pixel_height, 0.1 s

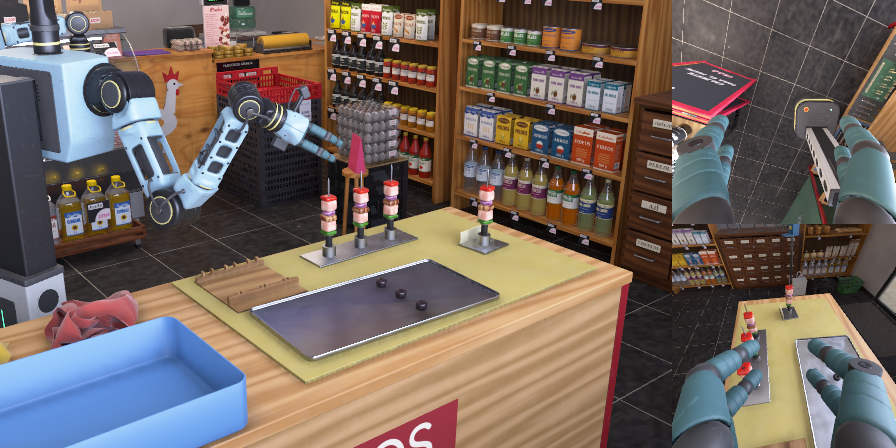R -22 430 1681, 74 53 41, 49 0 -87, 49, tips 19 -33 131, 19 33 131, -19 33 131, -19 -33 131. L -755 448 2341, 0 100 0, 84 0 -55, 112, tips 19 66 131, 19 -66 131, -19 -66 131, -19 66 131. Base. Camera 751, 0 34 94, 100 0 0

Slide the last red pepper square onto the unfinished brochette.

done
